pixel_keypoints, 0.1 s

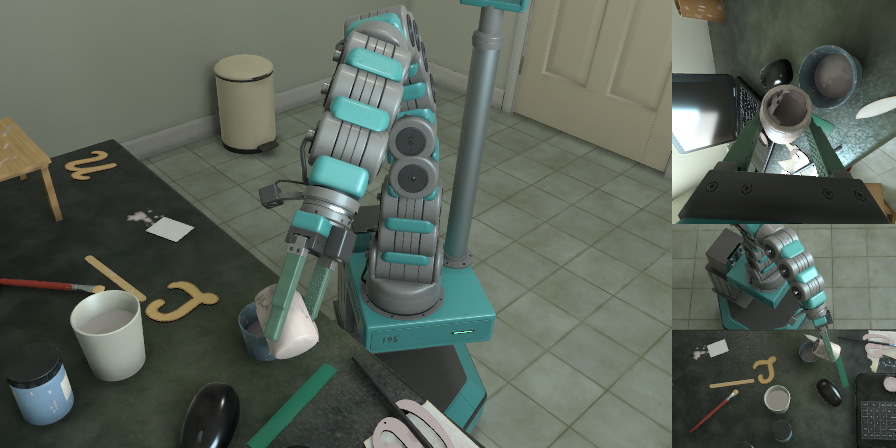R -56 127 735, -31 94 -14, 41 26 87, 55. Camera 1359, 1 -82 -58

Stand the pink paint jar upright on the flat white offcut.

R488513500444653505463659499
